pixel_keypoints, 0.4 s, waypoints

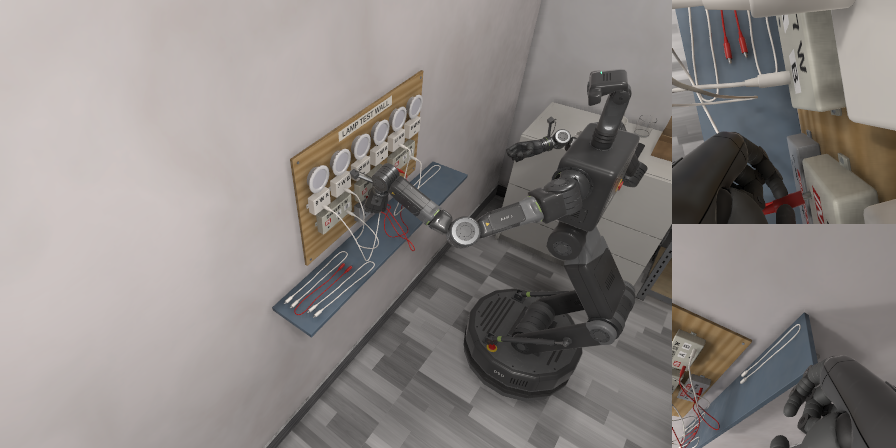R 762 -290 1937, -69 55 -46, -65 -19 74, 9, tips 18 30 107, 18 64 108, 7 43 74, -10 41 66, -22 39 60. L 132 -95 1689, 6 -19 98, 25 -95 -20, 0, tips 18 -36 106, 19 -56 108, 7 -45 63, -10 -43 55, -22 -42 51. Base. Camera 2149, -5 -73 -68

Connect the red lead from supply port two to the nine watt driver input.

R690378500678398502674397497t500501499i500500500m500500499r500500499l500500500 L531465502532452501529464503t504481488i505517487m500501500r500499500l500499499 B500500501
